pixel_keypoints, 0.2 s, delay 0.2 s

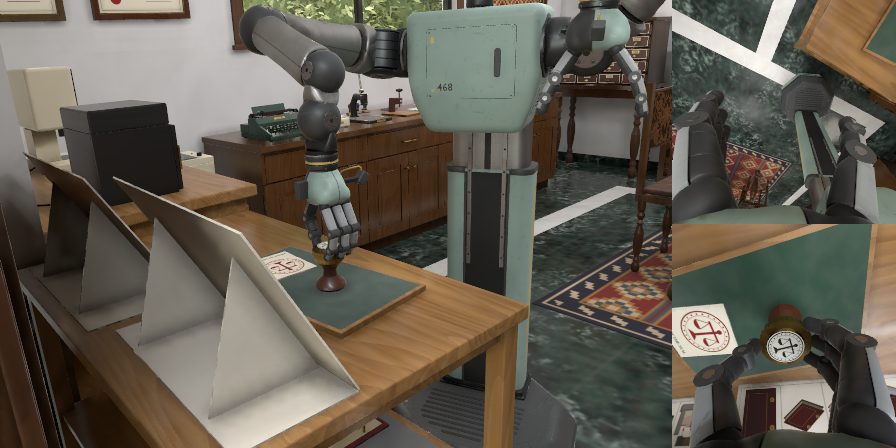R -15 41 1045, 6 95 30, 60 21 -77, 54, tips 0 -34 144, 23 29 146, 0 38 147, -23 30 146. L 415 -193 914, 6 95 30, -89 -9 45, 126, tips 0 76 145, 23 -74 147, 0 -74 147, -23 -74 147. Base. Camera 447, -6 -95 -30

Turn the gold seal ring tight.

R488440501493526500491542501t500528491i500488497m500478496r500488497 L758206499 B500500500
